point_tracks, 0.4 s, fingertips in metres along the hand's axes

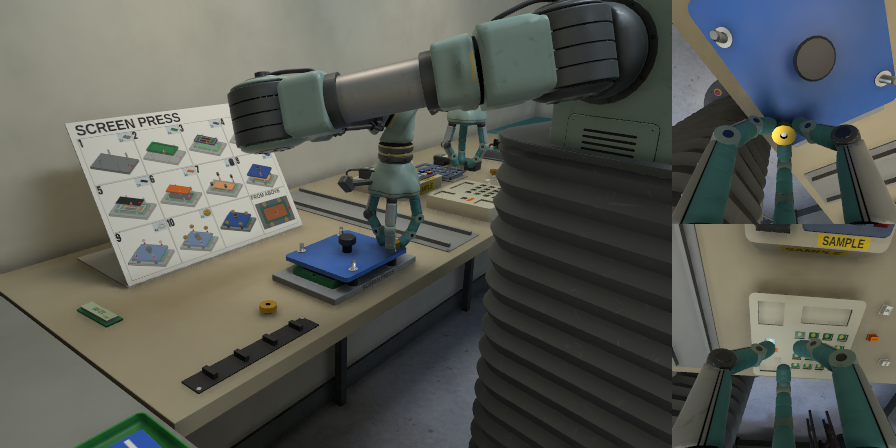R 305 -154 1347, -1 94 34, 92 -13 38, 25, tips 0 -20 147, 18 10 147, -18 10 146. L 101 31 1008, 0 94 34, -76 -22 61, 22, tips 0 19 146, 16 -9 146, -17 -9 146. Base. Camera 1229, 0 -94 -34
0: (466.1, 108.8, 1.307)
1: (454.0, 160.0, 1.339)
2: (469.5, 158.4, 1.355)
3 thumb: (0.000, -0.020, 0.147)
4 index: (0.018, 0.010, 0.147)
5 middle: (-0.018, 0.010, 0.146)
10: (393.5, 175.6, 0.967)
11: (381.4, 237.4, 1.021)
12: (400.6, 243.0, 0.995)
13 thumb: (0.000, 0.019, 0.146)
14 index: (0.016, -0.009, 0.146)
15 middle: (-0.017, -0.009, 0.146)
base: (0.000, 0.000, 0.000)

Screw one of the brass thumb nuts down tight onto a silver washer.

0: (466.1, 108.8, 1.307)
1: (453.9, 159.9, 1.339)
2: (469.6, 158.4, 1.356)
10: (393.6, 175.3, 0.966)
11: (392.3, 237.4, 1.019)
12: (389.9, 242.6, 0.994)
13 thumb: (0.000, 0.011, 0.143)
14 index: (0.006, -0.003, 0.141)
15 middle: (-0.006, -0.006, 0.141)
